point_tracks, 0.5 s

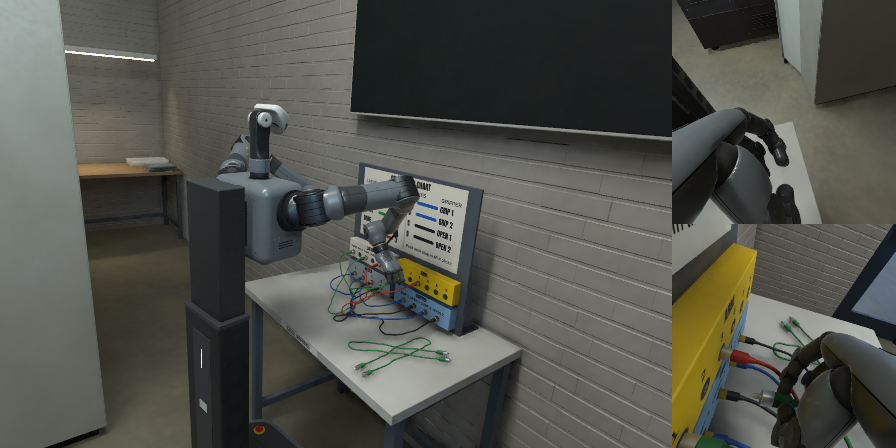R 233 231 1632, 17 88 44, 34 37 -87, 0, tips 16 34 107, 25 55 109, 6 45 64, -14 43 56. L -225 42 1931, -14 71 69, 71 -42 57, 8, tips 17 -29 108, 25 -64 109, 6 -44 75, -13 -41 66. Base. Camera 807, 6 -96 -27
0: (391.1, 256.2, 1.578)
1: (393.5, 280.9, 1.640)
2: (395.8, 283.5, 1.623)
3: (0.016, 0.034, 0.107)
4: (0.025, 0.055, 0.109)
5: (0.006, 0.045, 0.064)
6: (-0.014, 0.043, 0.056)
10: (287.7, 213.4, 1.847)
11: (288.6, 230.8, 1.939)
12: (283.8, 233.5, 1.923)
13: (0.017, -0.029, 0.108)
14: (0.025, -0.064, 0.109)
15: (0.006, -0.044, 0.075)
16: (-0.013, -0.041, 0.066)
base: (0.000, 0.000, 0.000)

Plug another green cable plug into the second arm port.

0: (397.3, 256.8, 1.602)
1: (399.8, 281.2, 1.664)
2: (402.1, 283.7, 1.646)
3: (0.023, 0.052, 0.098)
4: (0.024, 0.037, 0.094)
6: (-0.013, 0.043, 0.056)
10: (287.8, 213.4, 1.848)
11: (288.6, 230.8, 1.939)
12: (283.9, 233.5, 1.923)
13: (0.016, -0.029, 0.107)
14: (0.025, -0.063, 0.109)
